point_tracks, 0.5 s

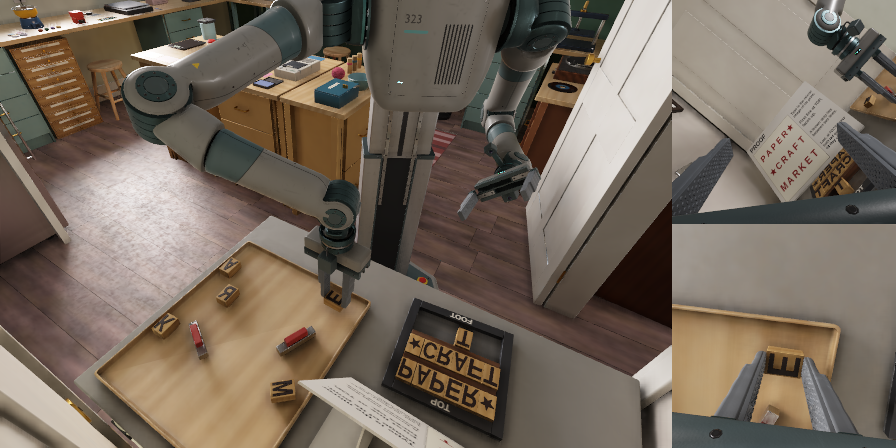R -1 160 790, -2 75 66, 84 37 -40, 44. L 342 -42 772, -54 43 -72, -68 28 68, 128. Base. Camera 1530, 2 -75 -66
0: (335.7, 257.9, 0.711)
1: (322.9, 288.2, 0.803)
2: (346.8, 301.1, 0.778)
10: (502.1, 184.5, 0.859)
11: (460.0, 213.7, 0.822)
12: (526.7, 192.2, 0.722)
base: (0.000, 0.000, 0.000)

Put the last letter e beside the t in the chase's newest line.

0: (392.7, 257.5, 0.664)
1: (379.5, 287.0, 0.762)
2: (391.3, 306.6, 0.724)
10: (502.2, 184.6, 0.859)
11: (460.1, 213.7, 0.822)
12: (526.8, 192.2, 0.722)
